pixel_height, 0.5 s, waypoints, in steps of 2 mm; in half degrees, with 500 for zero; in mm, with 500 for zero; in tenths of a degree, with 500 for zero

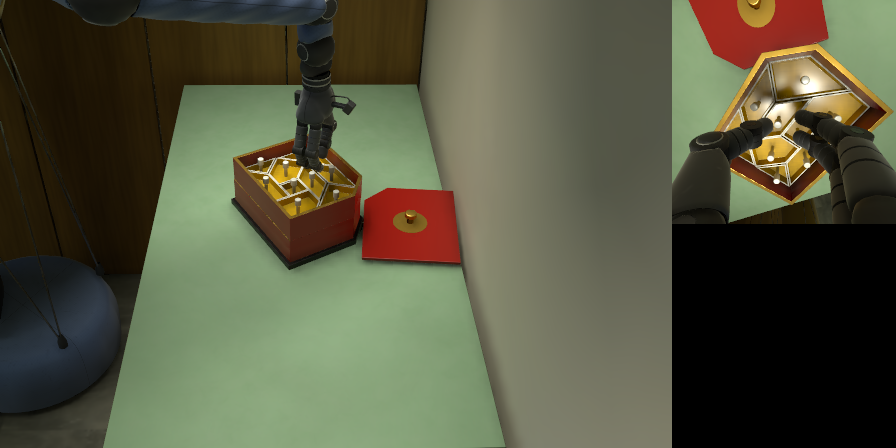R -22 975 1461, 2 100 1, -42 1 -91, 27, tips 0 -26 176, 15 23 178, -15 23 178. Base. Camera 1955, 1 62 78, 100 -2 0

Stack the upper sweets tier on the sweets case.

R306151499514577491499t500501500i500500500m500500500 B500500500
